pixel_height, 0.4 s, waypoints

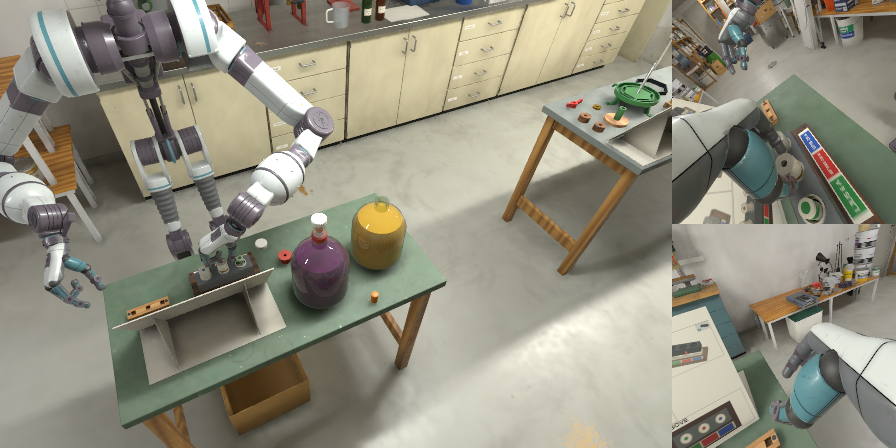R -698 1021 656, 63 75 -20, -30 0 -95, 24, tips 21 27 153, 22 89 155, 8 54 93. L -367 1081 823, 1 100 1, 93 -1 36, 23, tips 21 -28 153, 22 -88 154, 9 -55 89. Base. Camera 1185, 1 74 68, 100 -1 0

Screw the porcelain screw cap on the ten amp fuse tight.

R090293164500500500501t500499500i500500500m500500500 L220261103498419501501t500500500i500500500m500500503 B500500500
